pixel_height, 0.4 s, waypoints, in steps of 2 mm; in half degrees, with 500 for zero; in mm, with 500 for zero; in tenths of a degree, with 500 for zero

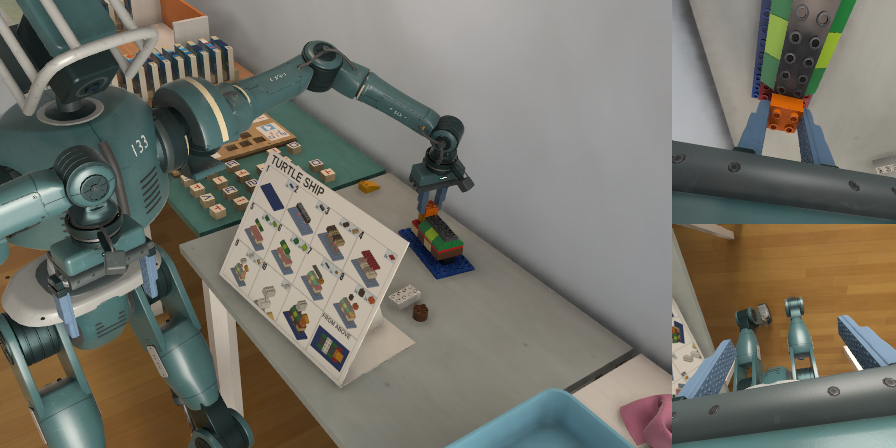R -299 683 784, 0 100 0, -73 0 -69, 110. L 224 938 1434, -8 98 19, -92 0 -38, 31. Base. Camera 1795, 1 57 82, 100 -1 0

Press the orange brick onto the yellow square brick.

R111306556 L429206427503500501487 B500500500
